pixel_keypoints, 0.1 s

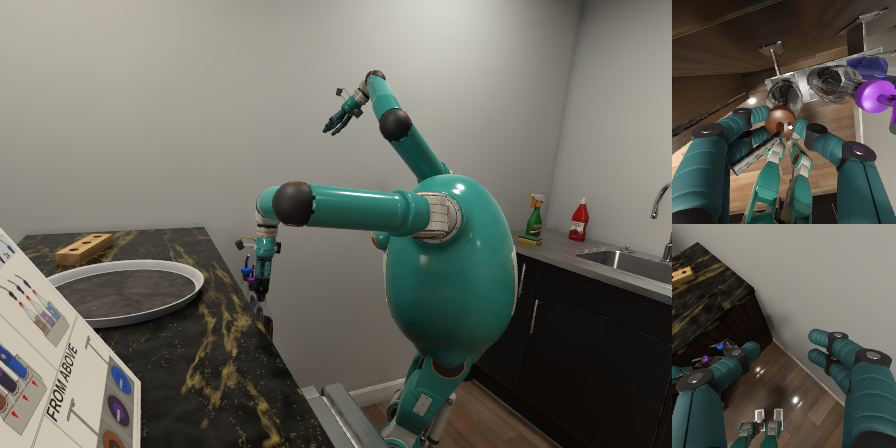R -23 -349 1474, -68 63 36, 32 -18 93, 50, tips 0 -34 146, 12 33 147, -12 33 147. L -211 177 1137, -12 98 18, -12 -19 97, 22, tips 0 18 144, 12 -21 147, -12 -21 145. Base. Camera 1373, 5 -97 -22

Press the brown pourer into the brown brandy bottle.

R515322500489357497496358504t500500500i500500500m500500500 L429529500426588494426593506t500471484i500529488m500520493
